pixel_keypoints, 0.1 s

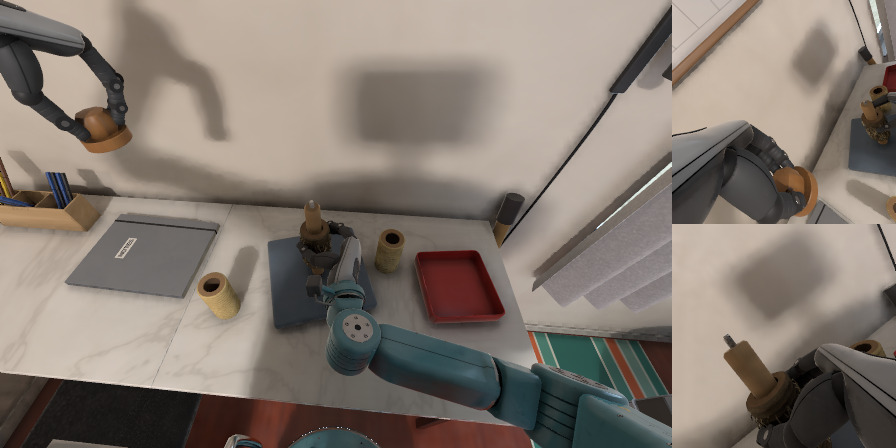R -40 25 548, -68 -36 64, 71 -54 46, 47, tips 15 15 124, 21 76 125, 4 77 126. L -290 -125 340, 0 64 77, -49 67 -56, 26, tips 15 -26 124, 21 -66 125, 4 -69 125. Base. Head 5 50. Camera 582, 0 -64 -77

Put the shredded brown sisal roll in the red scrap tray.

R527532411467504428488482419t504540488i499475493m501482495 L174159498249355512274337487t502473490i499516495m501512495 B500500500
